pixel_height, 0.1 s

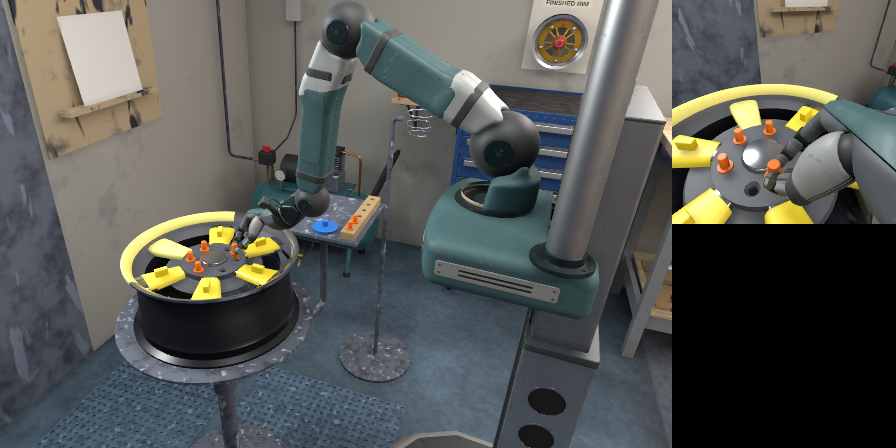R -221 602 1025, -60 75 -26, -40 0 91, 1, tips 15 35 124, 16 58 125, 6 44 63. Base. Camera 698, 1 46 89, 100 -2 0

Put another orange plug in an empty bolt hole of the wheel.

R232247094500499499499t502512496i501489496m500500501 B500500500
